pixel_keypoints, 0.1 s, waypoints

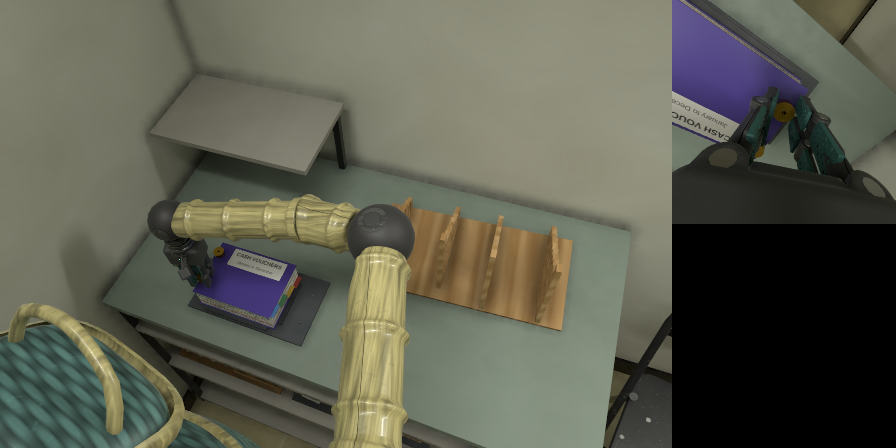R -331 125 1330, 9 58 81, -99 -3 14, 25. Base. Camera 1213, -11 -58 -80

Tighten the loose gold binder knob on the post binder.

R350535500372578497360569502 B500500500
